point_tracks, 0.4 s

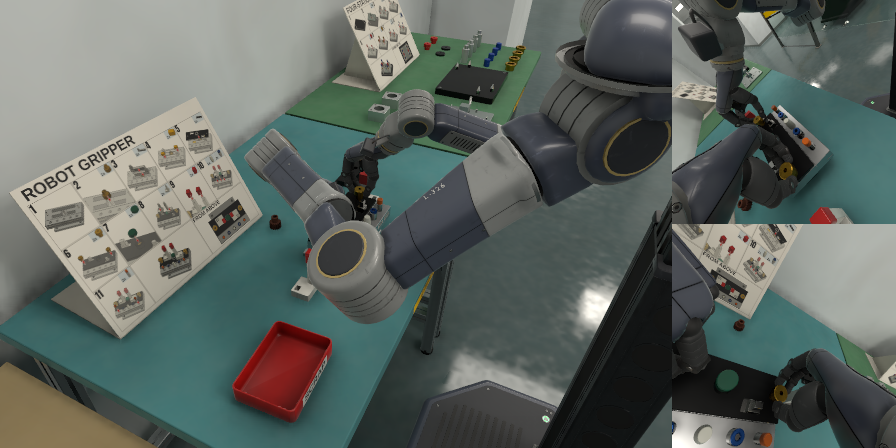R 54 -77 1079, 0 79 61, -73 -42 54, 16, tips 13 31 124, 24 63 125, 6 61 125, -10 41 57, -22 41 52. L -19 11 964, -1 79 61, -63 47 -62, 17, tips 17 -31 124, 23 -62 125, 6 -63 124, -10 -42 56, -22 -41 51. Base. Camera 701, 1 -79 -62
0: (361.3, 138.7, 1.006)
1: (365.9, 190.9, 1.069)
2: (353.5, 184.7, 1.089)
3: (0.013, 0.031, 0.124)
4: (0.024, 0.063, 0.125)
5: (0.006, 0.061, 0.125)
6: (-0.010, 0.041, 0.057)
7: (-0.022, 0.041, 0.052)
10: (325.5, 176.8, 0.891)
11: (319.5, 233.3, 0.953)
12: (331.4, 224.4, 0.976)
13: (0.017, -0.031, 0.124)
14: (0.023, -0.062, 0.125)
15: (0.006, -0.063, 0.124)
16: (-0.010, -0.042, 0.056)
17: (-0.022, -0.041, 0.051)
base: (0.000, 0.000, 0.000)

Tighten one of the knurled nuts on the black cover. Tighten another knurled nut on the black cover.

0: (360.3, 138.7, 1.004)
1: (363.1, 191.6, 1.066)
2: (353.6, 183.7, 1.090)
3: (0.014, 0.030, 0.124)
4: (0.024, 0.065, 0.125)
5: (0.006, 0.062, 0.125)
6: (-0.011, 0.042, 0.057)
10: (323.4, 176.5, 0.892)
11: (316.1, 231.9, 0.956)
12: (331.8, 224.8, 0.974)
13: (0.017, -0.029, 0.124)
14: (0.023, -0.063, 0.125)
15: (0.006, -0.064, 0.124)
17: (-0.021, -0.041, 0.051)
